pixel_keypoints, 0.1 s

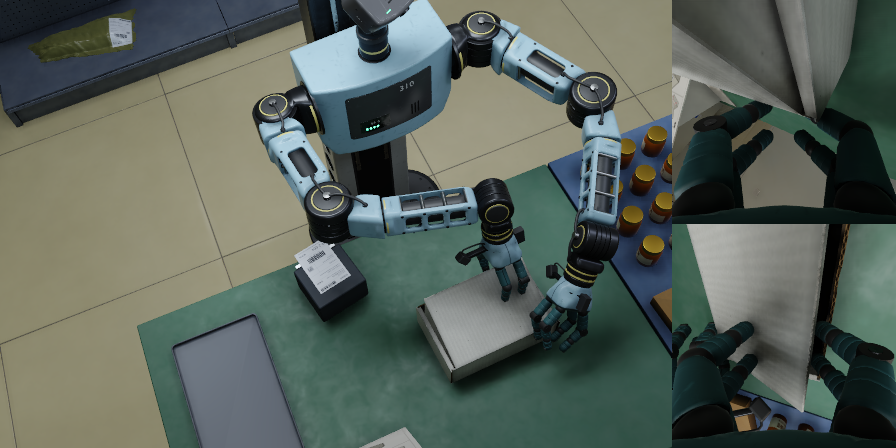R 343 115 1605, 23 71 66, -35 -58 74, 55, tips 19 -36 131, 19 36 131, -19 35 132, -19 -36 131. L 429 230 1564, -28 90 35, 92 14 37, 21, tips 18 19 131, 19 -18 131, -19 -19 131, -19 19 131. Base. Camera 2368, -12 -49 -86

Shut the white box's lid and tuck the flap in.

R660524500673598504659570497t499504500i500493499m500494500r500505500 L736592500722671501704669500t500501500i500499500m500500500r500500500 B500500500
